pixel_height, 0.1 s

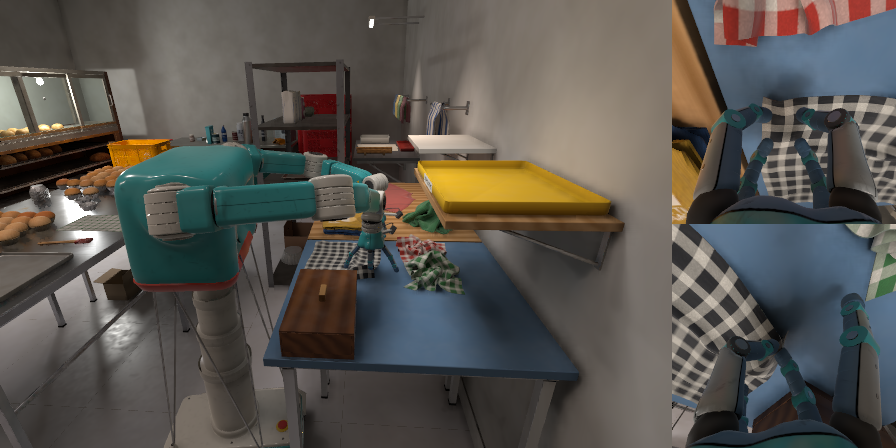R 97 526 933, -1 100 -2, -18 -2 -98, 0, tips 0 -16 121, 79 0 121, 0 -6 121, -75 0 122. L 129 533 1147, 0 100 0, 57 0 -82, 40, tips 0 27 123, 26 0 123, 0 -27 123, -27 0 123. Base. Camera 567, -1 38 93, 100 2 0

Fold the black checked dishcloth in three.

R370267041t500526482i500500500m500468464r500500500 L373241030500500500501t500500500i500500500m500500500r500500500 B500500500
